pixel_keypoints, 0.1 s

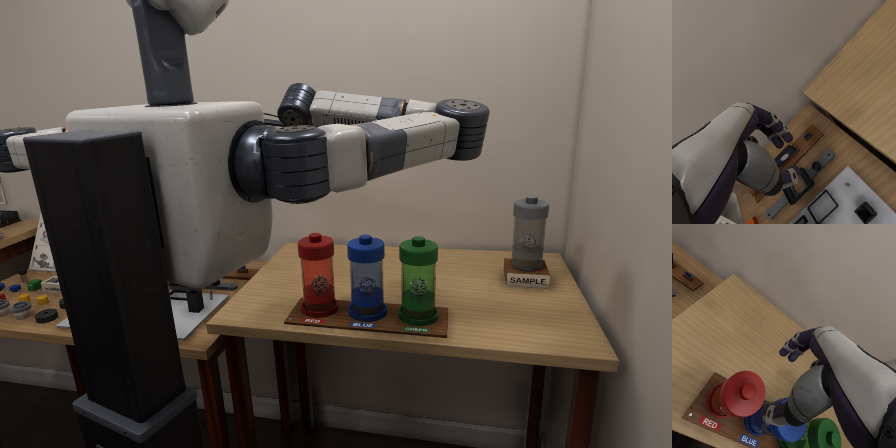R -57 -85 1096, 5 95 30, 23 -31 92, 70, tips 15 4 124, 23 89 126, 6 90 125, -10 40 66, -21 39 60. L -391 -96 1359, 5 95 31, -49 30 -82, 32, tips 15 -24 124, 24 -70 125, 6 -70 125, -10 -40 66, -22 -39 60. Base. Camera 1391, -5 -95 -30

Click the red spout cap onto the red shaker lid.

done
